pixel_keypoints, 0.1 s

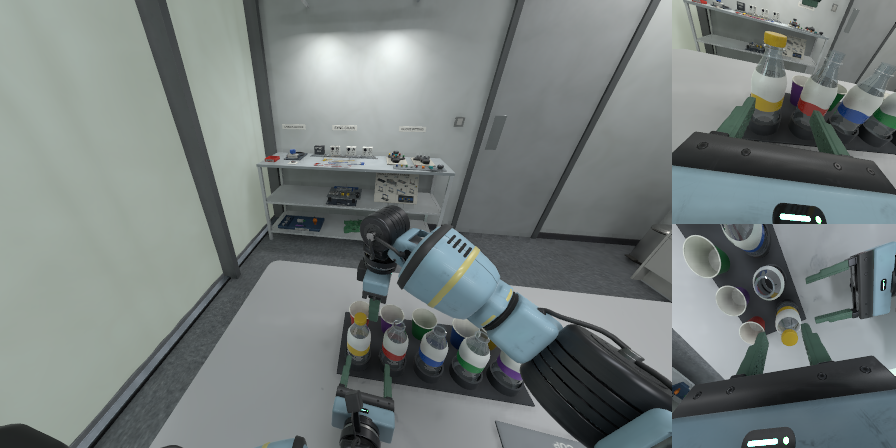R 92 189 516, 1 87 48, -33 46 -82, 47. L 72 329 515, 22 -31 92, 97 12 -19, 76. Base. Camera 646, 0 -87 -49

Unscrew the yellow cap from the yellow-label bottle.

R543559499541605499536638499 L524801499551719499510704499 B499501531
